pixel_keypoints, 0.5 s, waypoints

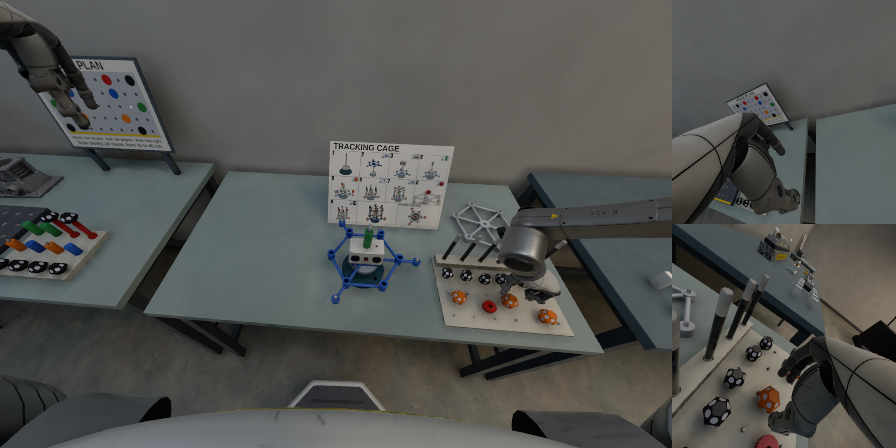R 506 190 654, 0 64 76, 99 13 -11, 51, tips 13 17 134, 26 84 135, 7 85 135, -11 43 71. L -403 -185 378, 0 64 77, 47 68 -57, 35, tips 13 -16 134, 16 -87 136, 7 -47 80, -11 -43 71. Base. Camera 1484, 0 -64 -77

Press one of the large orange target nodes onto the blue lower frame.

R711570504668599503695605503t500500500i500500500m500500500r500500500 L170179501248338504253320497t500499500i500500500m500500500r500500500 B500500500
